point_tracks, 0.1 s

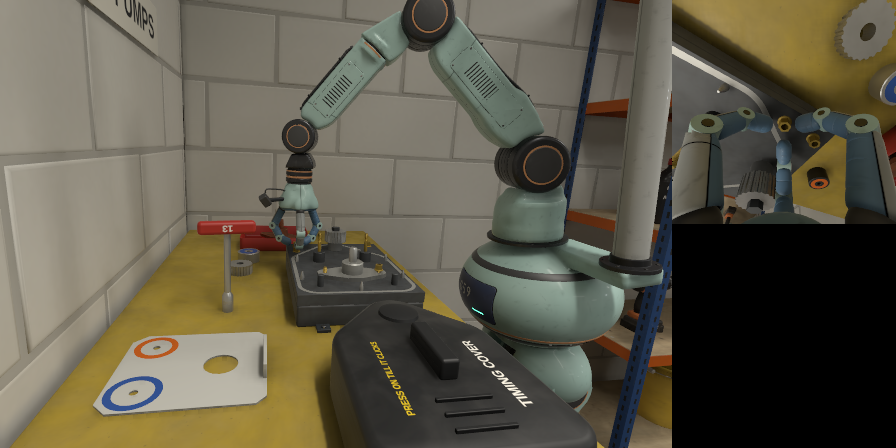R -92 52 885, -6 98 21, -22 -22 95, 28, tips 0 -22 132, 19 11 133, -19 11 132. Base. Camera 1161, 5 -98 -21
0: (297.6, 194.6, 0.860)
1: (297.0, 248.1, 0.862)
2: (294.6, 242.6, 0.908)
3: (0.000, -0.022, 0.132)
4: (0.019, 0.011, 0.133)
5: (-0.019, 0.011, 0.132)
base: (0.000, 0.000, 0.000)

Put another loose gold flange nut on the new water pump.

0: (297.4, 199.0, 0.862)
1: (297.1, 252.4, 0.865)
2: (294.2, 246.6, 0.910)
4: (0.020, 0.011, 0.132)
5: (-0.019, 0.012, 0.132)
